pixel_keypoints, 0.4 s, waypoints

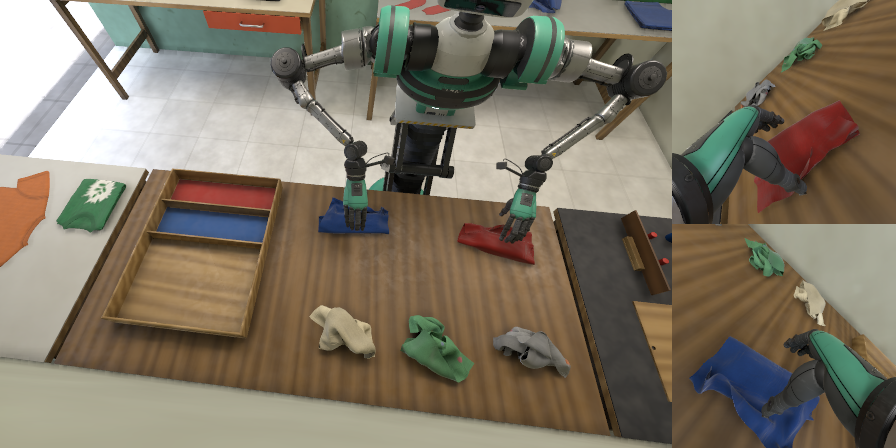R 82 -37 1023, 3 48 87, 0 88 -48, 96, tips 15 -10 124, 21 104 125, 4 103 125, -13 104 122, -28 102 104. L 570 5 1020, -8 63 77, 29 -73 62, 96, tips 15 11 123, 21 -103 125, 4 -105 126, -13 -105 121, -28 -104 103. Base. Camera 962, 1 -48 -88

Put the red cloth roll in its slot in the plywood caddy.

R524455508522465505524505511t500501500i500500500m500500500r500500500l500500500 L688476485666488489667529496t500500500i500498499m500500499l500500500 B500499500
